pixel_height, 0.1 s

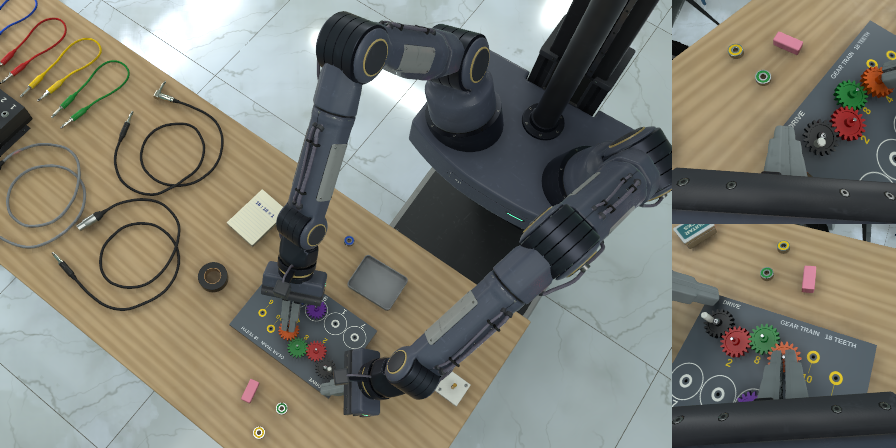R -70 1285 342, -12 82 -56, -98 0 21, 3. L 5 1304 223, -61 79 2, 2 0 100, 0. Base. Camera 1338, 1 92 39, 100 -1 0

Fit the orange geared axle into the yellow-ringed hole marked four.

R288323051500497500497 L328389030500500499501 B500500500
